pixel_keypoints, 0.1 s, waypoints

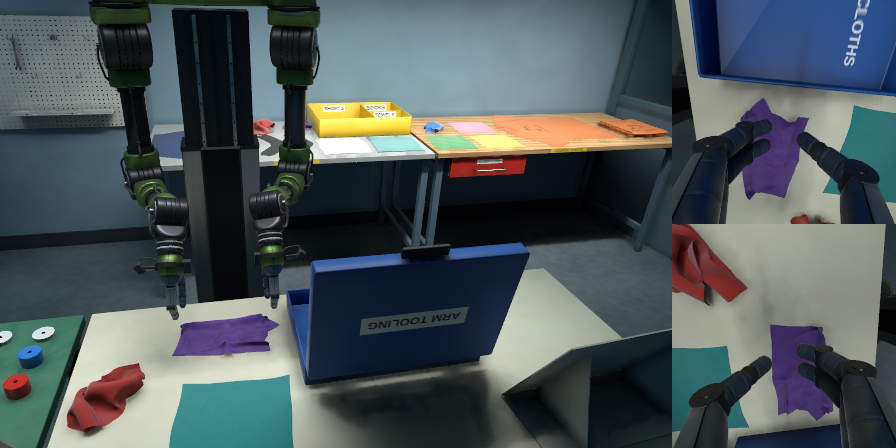R -389 205 1222, -4 89 45, -14 -45 88, 27, tips 0 -22 146, 12 21 146, -12 22 147. L -160 187 1273, -3 90 44, 22 44 -87, 26, tips 0 22 146, 12 -21 147, -12 -21 146. Base. Camera 864, 3 -90 -44

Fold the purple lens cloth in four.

R336587515340658512343638516t500500500i500500500m500500500 L426581499428647502426633497t500500500i500498500m500500500 B500500500
